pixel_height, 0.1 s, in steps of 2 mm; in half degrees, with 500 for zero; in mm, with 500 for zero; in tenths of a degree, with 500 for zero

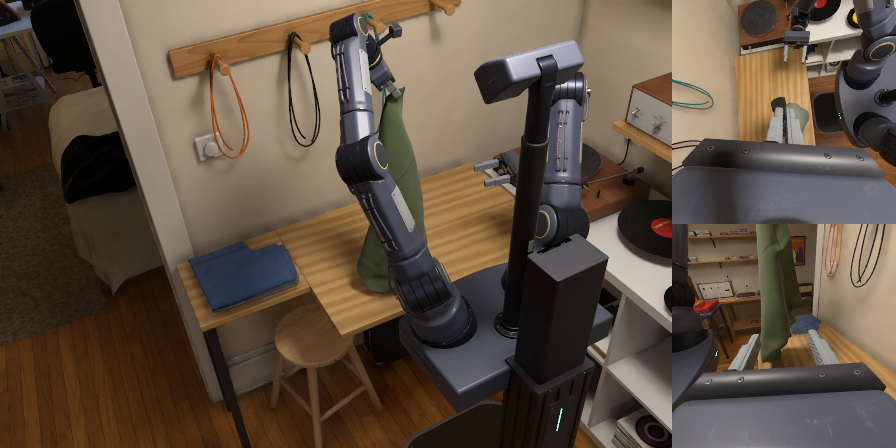R 337 1073 1544, -98 5 -20, -20 -2 98, 68. L 83 737 1452, 46 84 29, 25 19 -95, 4. Base. Camera 2173, -5 62 78, 100 9 0

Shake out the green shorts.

R482174550 L394090718500500500502 B500500500
